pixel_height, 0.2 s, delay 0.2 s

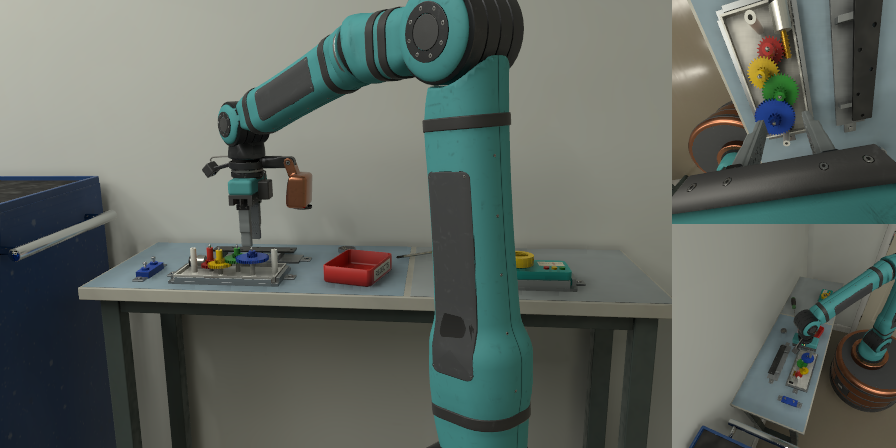R -175 295 1218, 1 100 0, 16 0 99, 50. Camera 379, -1 22 98, 100 2 0

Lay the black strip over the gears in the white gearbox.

R252221089500500500500
